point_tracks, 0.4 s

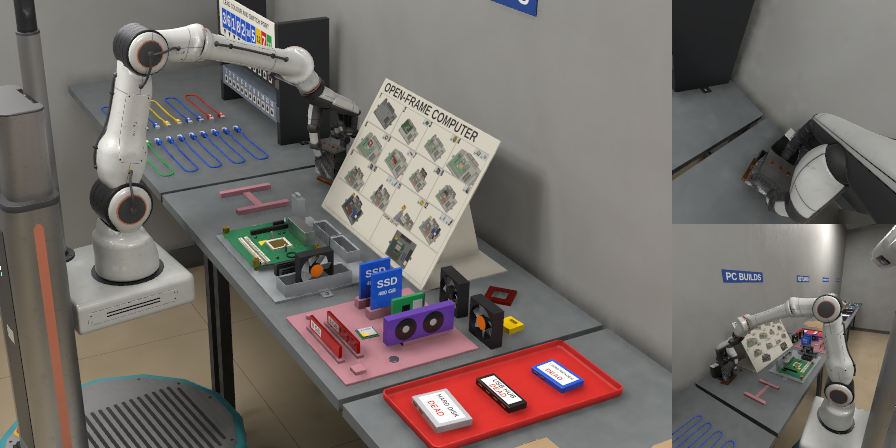R -13 -199 2766, 0 91 42, 76 -27 59, 37, tips 21 26 177, 22 107 178, 9 62 106, -14 57 94, -30 55 85. Base. Camera 1888, 0 -91 -42
0: (330.3, 103.8, 2.716)
1: (321.9, 149.8, 2.750)
2: (338.4, 144.9, 2.783)
3: (0.021, 0.026, 0.177)
4: (0.022, 0.107, 0.178)
5: (0.009, 0.062, 0.106)
6: (-0.014, 0.057, 0.094)
7: (-0.030, 0.055, 0.085)
base: (0.000, 0.000, 0.000)

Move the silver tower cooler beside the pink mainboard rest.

0: (330.3, 103.8, 2.716)
1: (323.4, 149.3, 2.752)
2: (336.9, 145.2, 2.780)
3: (0.021, 0.034, 0.177)
4: (0.021, 0.101, 0.178)
5: (0.008, 0.062, 0.106)
6: (-0.014, 0.057, 0.093)
